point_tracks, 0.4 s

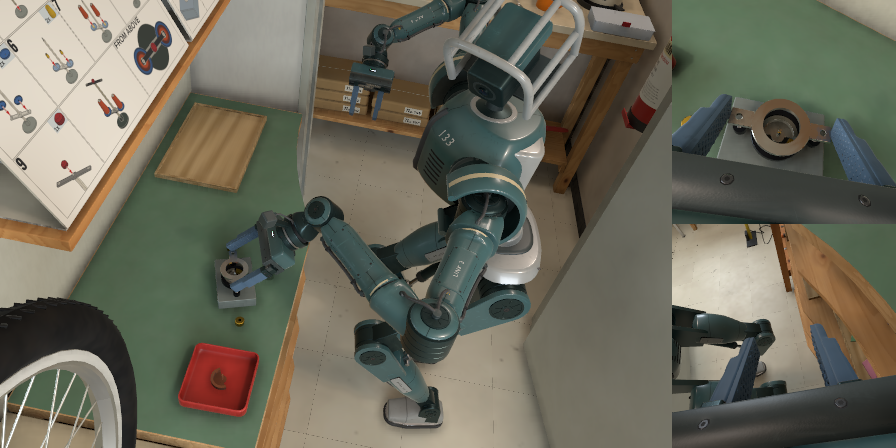R 71 -288 1567, -22 96 -16, -98 -22 4, 50. L -199 81 1204, -85 46 26, -19 -72 67, 95. Base. Camera 1009, 11 -69 -72
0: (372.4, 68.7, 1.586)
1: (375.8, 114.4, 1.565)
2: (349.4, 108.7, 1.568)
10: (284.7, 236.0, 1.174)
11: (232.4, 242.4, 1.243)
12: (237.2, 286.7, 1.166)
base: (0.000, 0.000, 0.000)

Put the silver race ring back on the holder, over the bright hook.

0: (372.3, 68.7, 1.586)
1: (375.8, 114.5, 1.565)
2: (349.3, 108.8, 1.568)
10: (284.5, 238.3, 1.180)
11: (232.5, 246.6, 1.245)
12: (237.3, 287.0, 1.176)
